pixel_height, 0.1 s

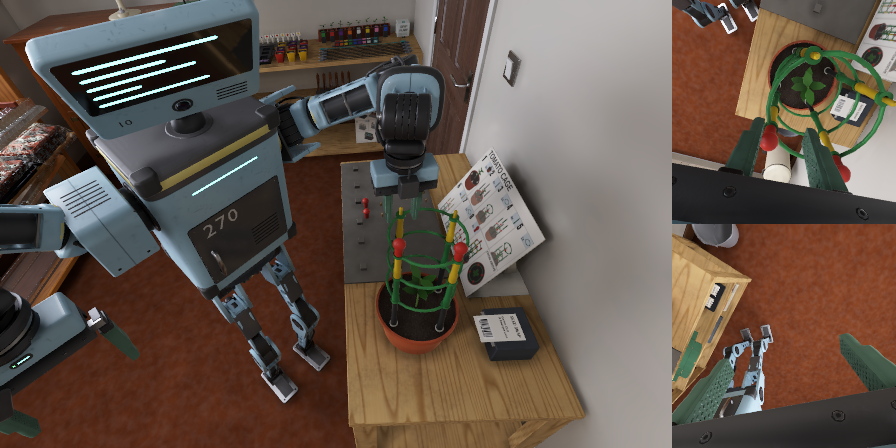R -348 415 152, 3 100 -2, -70 0 -72, 110. L 88 489 489, 1 100 -1, 99 -1 10, 40. Base. Camera 973, -6 72 69, 100 9 0

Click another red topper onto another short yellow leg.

R082384558500500500500 L402194485500500501503 B500500500
